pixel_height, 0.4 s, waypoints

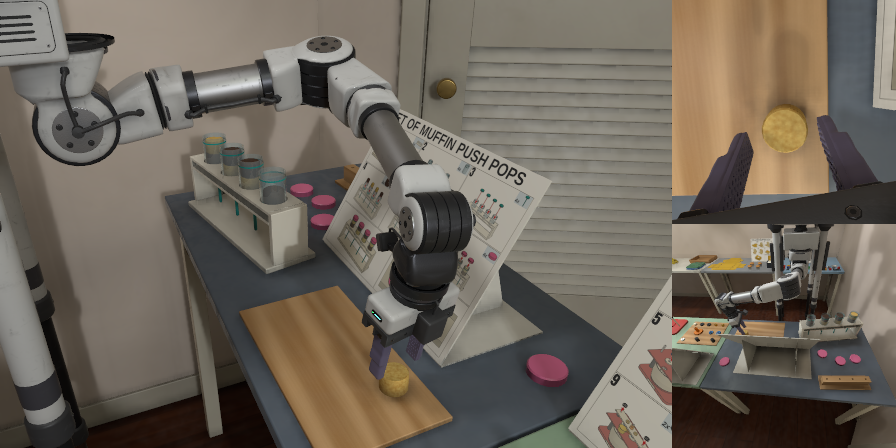R 79 491 582, -13 98 17, 82 1 58, 53. Base. Camera 550, 0 45 89, 100 0 0

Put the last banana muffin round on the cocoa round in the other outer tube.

R395374031500500500497 B500500500
